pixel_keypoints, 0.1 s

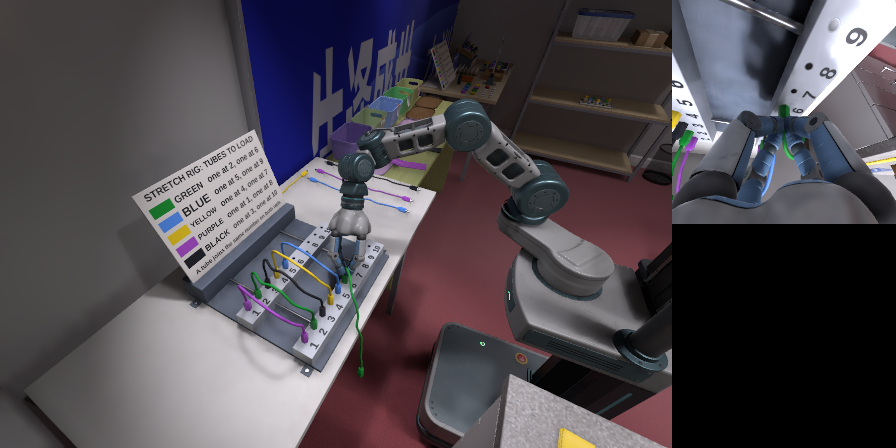R 26 115 814, -9 98 19, 60 21 -77, 4, tips 0 -10 157, 10 0 158, 0 13 159, -13 0 159. Base. Camera 1515, 1 -75 -66

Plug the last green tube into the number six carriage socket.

R513496499507561495511564503t500503498i493500495m500489493r510500494 B500500500
